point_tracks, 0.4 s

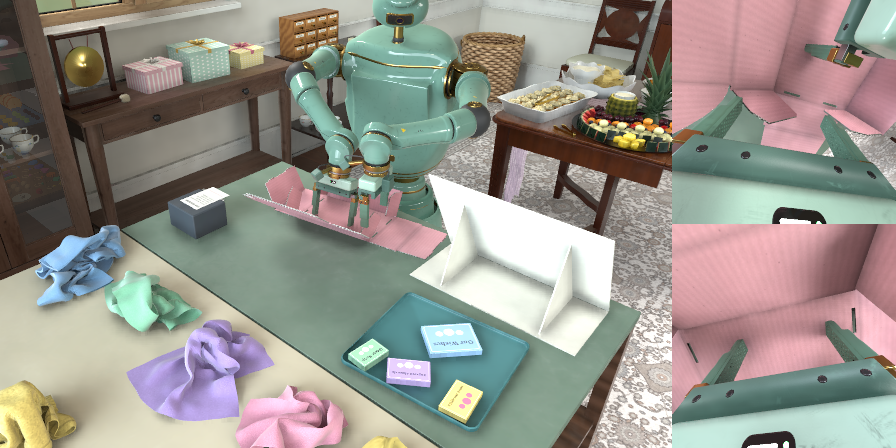R -9 -23 1642, -12 93 34, -85 -28 45, 110. L 103 -33 1521, 1 83 55, 48 -49 73, 110. Base. Camera 1625, 1 -86 -52
0: (337.1, 174.8, 1.600)
1: (351.2, 221.2, 1.612)
2: (313.0, 208.8, 1.671)
10: (375.0, 170.9, 1.455)
11: (383.6, 199.5, 1.569)
12: (362.8, 222.7, 1.474)
base: (0.000, 0.000, 0.000)

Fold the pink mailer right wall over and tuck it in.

0: (336.9, 179.1, 1.607)
1: (351.1, 225.2, 1.620)
2: (313.0, 212.5, 1.678)
10: (381.1, 161.9, 1.467)
11: (391.3, 186.6, 1.585)
12: (371.1, 213.0, 1.499)
